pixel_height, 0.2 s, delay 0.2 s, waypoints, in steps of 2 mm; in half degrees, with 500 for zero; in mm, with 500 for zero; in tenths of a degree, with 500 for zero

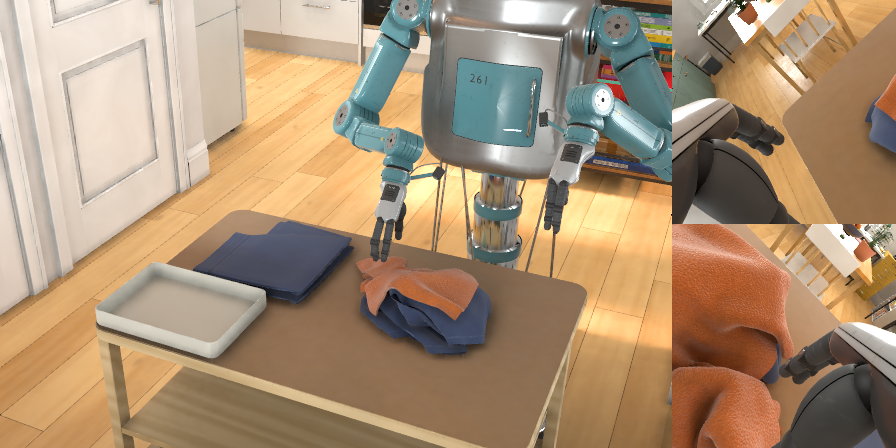R 118 938 1653, 0 100 0, -42 0 -91, 88, tips 15 -6 124, 21 95 127, 4 100 126. L 431 771 1489, 0 100 0, 42 0 91, 96, tips 15 12 123, 21 -106 124, 4 -106 125. Base. Camera 1829, 0 47 88, 100 0 0

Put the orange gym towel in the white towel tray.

R390253434500500500501t499500500i500504498m500500500 B499500500
